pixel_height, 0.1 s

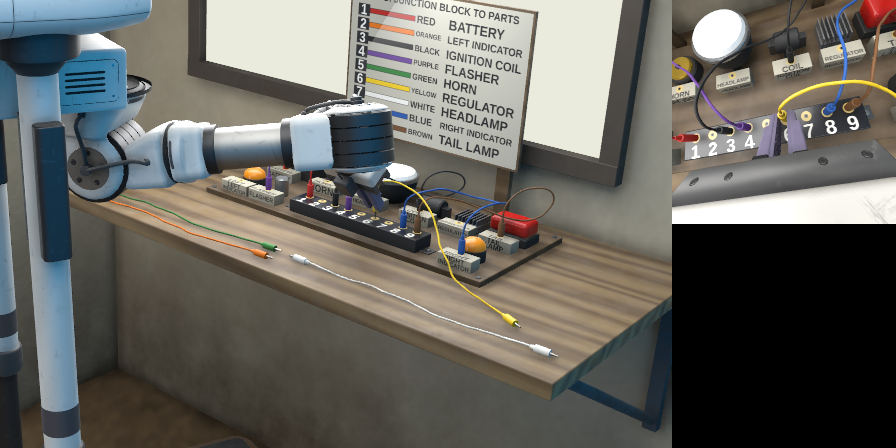R 103 654 1829, 40 77 49, 78 0 -63, 10. Base. Camera 727, 2 36 93, 100 -5 0

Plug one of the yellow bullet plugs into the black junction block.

R372204067500500500490 B500500500
